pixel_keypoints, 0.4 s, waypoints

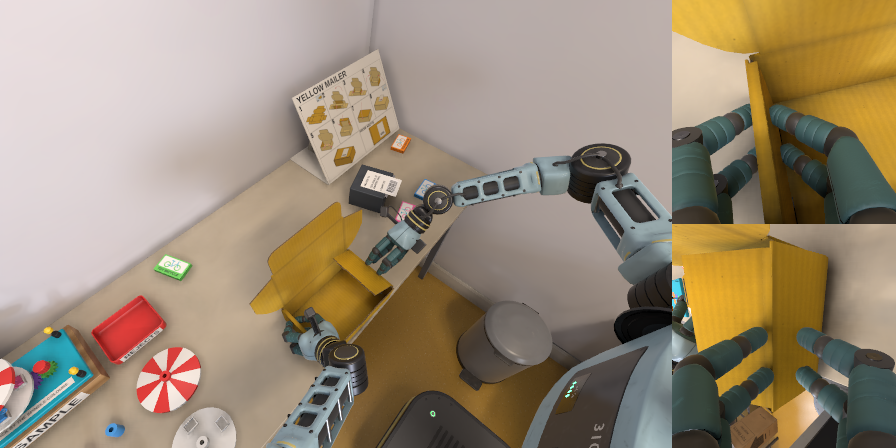R 107 105 830, -59 74 32, 47 0 88, 22, tips 19 -20 131, 19 18 130, -19 18 130, -19 -17 129. L -81 244 780, -47 -8 88, 82 -39 41, 4, tips 19 -5 127, 19 -25 129, -19 -17 131, -19 3 128. Base. Camera 1595, 3 -60 -80

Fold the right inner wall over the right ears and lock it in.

R571509500536562496543558507t500496500i500507501m500506501r500486504 L488681510470648507464653511t499488492i500525491m500536480r500475482 B500500500
